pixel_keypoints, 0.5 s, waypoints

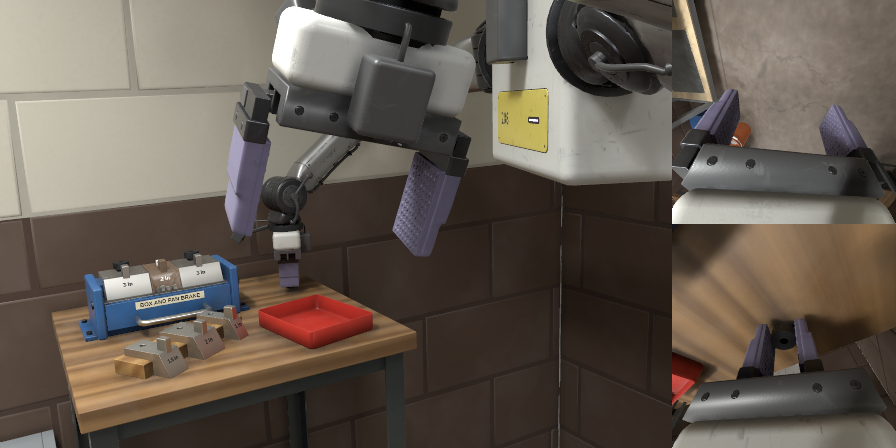R -95 112 1323, 5 98 18, -7 -18 98, 27. L -2 -5 366, -24 91 33, 93 12 33, 94. Base. Camera 371, -5 -98 -18

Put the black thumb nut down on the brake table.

R449498501453589497453578504 L551160500 B500500500
